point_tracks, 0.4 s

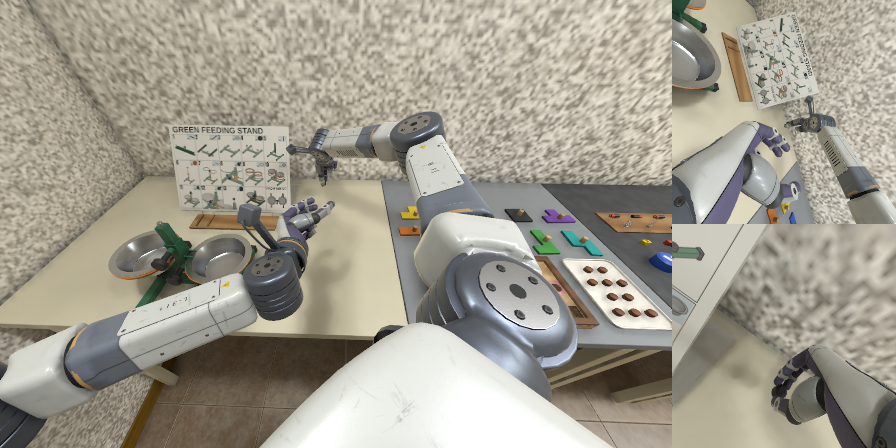R -50 -169 903, 0 72 70, 4 -70 72, 13, tips 15 31 124, 24 58 126, 6 60 125, -11 43 56, -22 42 51. L -36 -39 503, 65 -54 54, 68 8 -73, 45, tips 15 -16 124, 24 -77 126, 6 -77 125, -10 -40 66, -22 -39 59. Base. Head -47 44. Camera 1427, 0 -72 -69
0: (320.7, 150.6, 0.819)
1: (321.6, 181.9, 0.891)
2: (322.3, 177.1, 0.915)
3: (0.015, 0.031, 0.124)
4: (0.024, 0.058, 0.126)
5: (0.006, 0.060, 0.125)
6: (-0.011, 0.043, 0.056)
7: (-0.022, 0.042, 0.051)
10: (274.7, 236.5, 0.439)
11: (328.2, 205.2, 0.479)
12: (309.3, 204.4, 0.527)
13: (0.015, -0.016, 0.124)
14: (0.024, -0.077, 0.126)
15: (0.006, -0.077, 0.125)
16: (-0.010, -0.040, 0.066)
17: (-0.022, -0.039, 0.059)
base: (0.000, 0.000, 0.000)
head: (-0.826, 0.768)

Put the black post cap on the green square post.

0: (302.4, 145.9, 0.738)
1: (305.2, 179.8, 0.815)
2: (306.0, 176.6, 0.829)
3: (0.017, 0.045, 0.120)
4: (0.022, 0.050, 0.123)
5: (0.006, 0.054, 0.123)
6: (-0.010, 0.043, 0.056)
10: (274.5, 236.7, 0.438)
11: (328.1, 205.3, 0.479)
12: (309.3, 204.5, 0.527)
14: (0.023, -0.076, 0.126)
15: (0.006, -0.076, 0.125)
17: (-0.021, -0.039, 0.059)
